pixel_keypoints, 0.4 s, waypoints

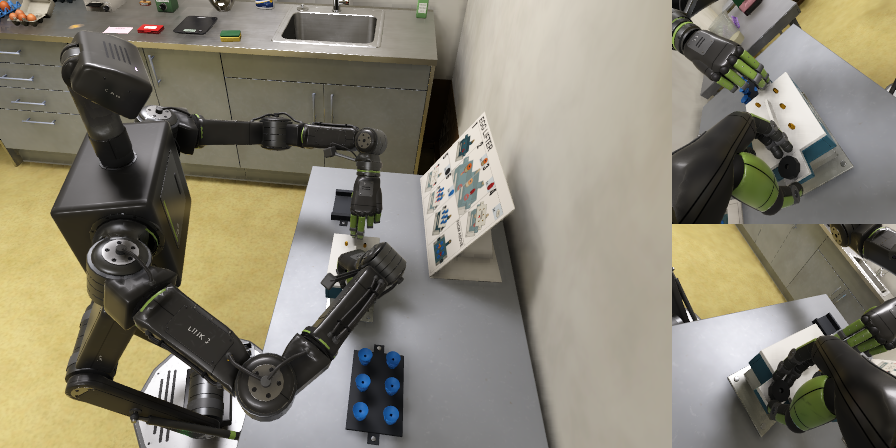R 32 148 1016, -1 71 70, -37 -66 66, 22, tips 15 28 125, 24 65 126, 6 65 125, -10 40 66, -21 39 59. L 59 7 1162, 0 71 70, 12 -69 71, 38, tips 15 -20 124, 24 -73 125, 7 -73 125, -10 -40 66, -21 -39 59. Base. Camera 938, 1 -71 -70

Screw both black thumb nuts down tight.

R515543500514601505512589495t501520493i498488496m499492497r500500497l500500497 L523451501522490503520516499t500499500i500498501m499500500r500500500l501500500
